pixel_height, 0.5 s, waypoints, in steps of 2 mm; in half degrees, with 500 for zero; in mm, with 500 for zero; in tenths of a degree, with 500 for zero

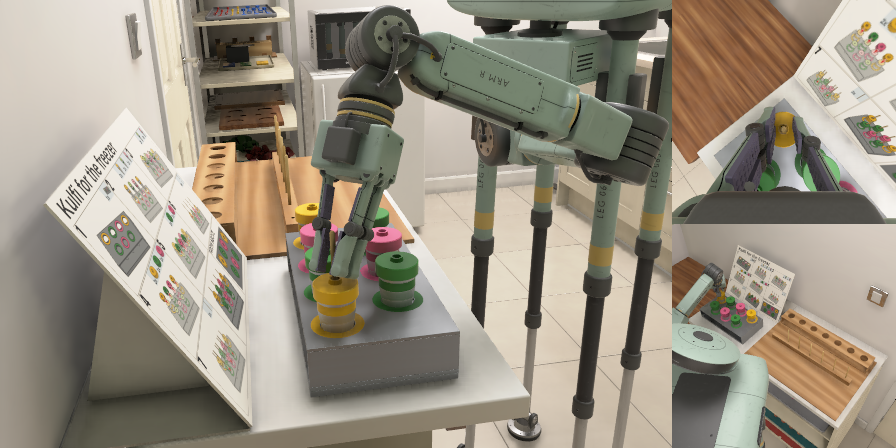R -16 290 620, -26 87 -42, -85 0 53, 22. Base. Camera 1296, -2 37 93, 100 4 0

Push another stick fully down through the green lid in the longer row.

R330217526500504500500 B500500500
